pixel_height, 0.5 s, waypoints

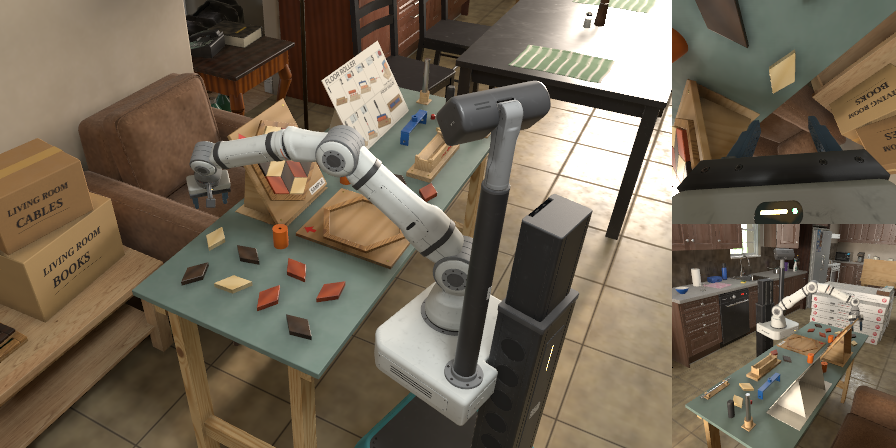R -362 1041 1509, -12 89 43, -96 1 -29, 68. Base. Camera 1179, 0 60 80, 100 0 0

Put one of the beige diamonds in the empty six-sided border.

R213224053
